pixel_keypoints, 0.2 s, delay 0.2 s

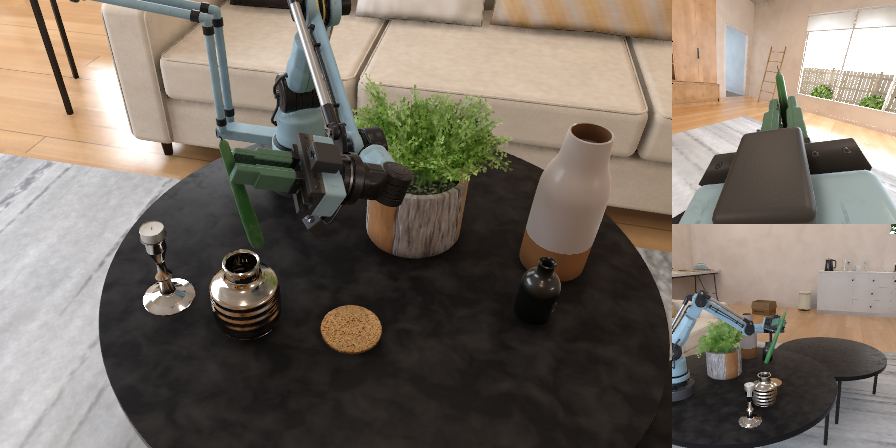R -114 -69 698, -89 -7 -45, -20 -84 51, 13. Camera 1159, 0 -77 -63

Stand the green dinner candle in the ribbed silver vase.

R482430521395387553398373548
